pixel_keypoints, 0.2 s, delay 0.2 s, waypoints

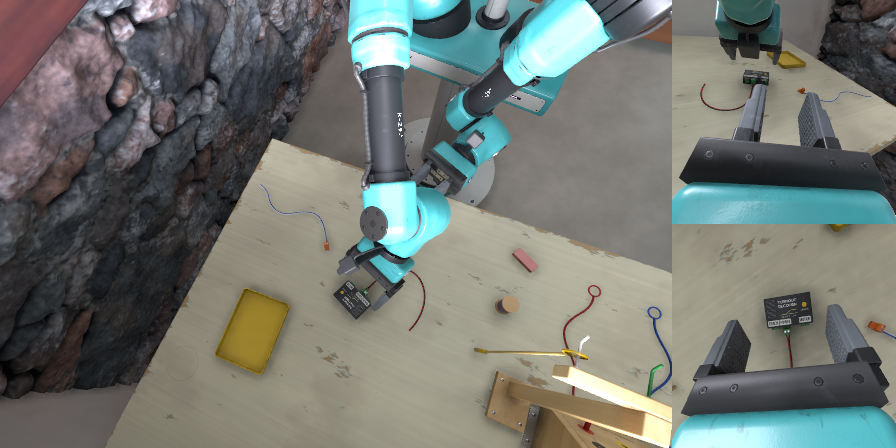R 52 115 681, -42 69 59, -68 -67 29, 84. L 175 -70 716, -77 60 -23, -64 -69 35, 38. Camera 772, -8 -33 -94

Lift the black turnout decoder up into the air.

R548547572536631565501576563 L625397497575434499595461499
